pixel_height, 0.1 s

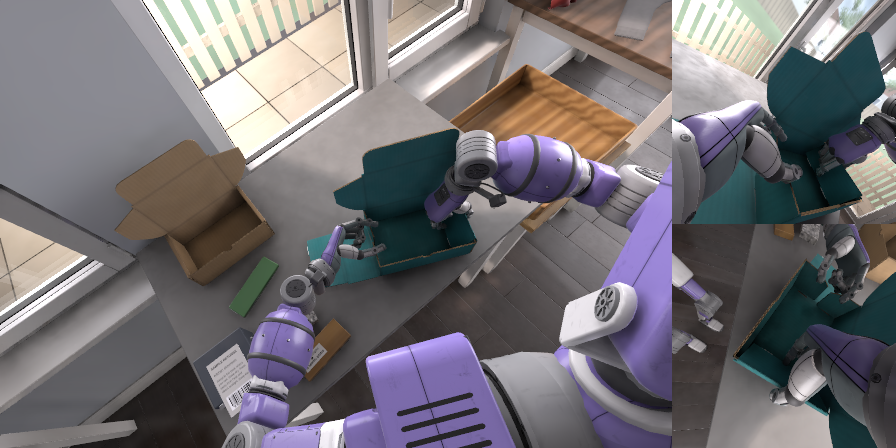R 176 744 361, 44 89 9, -87 45 -19, 27, tips 15 19 125, 15 78 125, 7 44 74, -10 40 66. L -11 722 321, 95 24 20, 21 -1 -98, 29, tips 20 -16 125, 17 -77 126, 6 -44 73, -10 -40 65. Base. Camera 795, -13 89 44, 99 14 0

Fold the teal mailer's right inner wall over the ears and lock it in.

R454219046503500486494t500506498i501496500m500500500r500500500 L374237066499500500506t495503500i497496500m500500499r500500500 B500500500
